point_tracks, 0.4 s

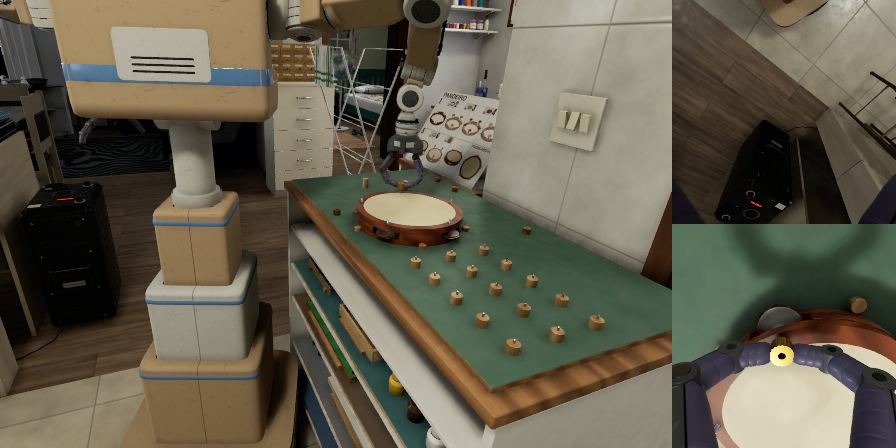R 176 -97 1104, -3 92 39, 94 16 -30, 12, tips 0 -16 130, 0 12 131. L -689 -263 1274, -3 92 40, -47 34 -81, 126, tips 0 101 126, 0 -101 129. Base. Camera 1290, 3 -92 -40
0: (404.5, 142.9, 1.056)
1: (394.3, 186.3, 1.108)
2: (406.0, 187.9, 1.099)
3: (0.000, -0.016, 0.130)
4: (0.000, 0.012, 0.131)
10: (106.8, 98.9, 1.227)
11: (92.0, 142.9, 1.215)
12: (134.7, 134.9, 1.334)
13: (0.000, 0.101, 0.126)
14: (0.000, -0.101, 0.129)
base: (0.000, 0.000, 0.000)

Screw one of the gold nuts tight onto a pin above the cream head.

0: (404.2, 145.1, 1.059)
1: (396.2, 188.6, 1.109)
2: (403.5, 189.6, 1.103)
3: (0.000, -0.007, 0.124)
4: (0.000, -0.003, 0.122)
10: (106.9, 98.9, 1.227)
11: (92.1, 142.9, 1.215)
12: (134.7, 134.9, 1.334)
13: (0.000, 0.102, 0.126)
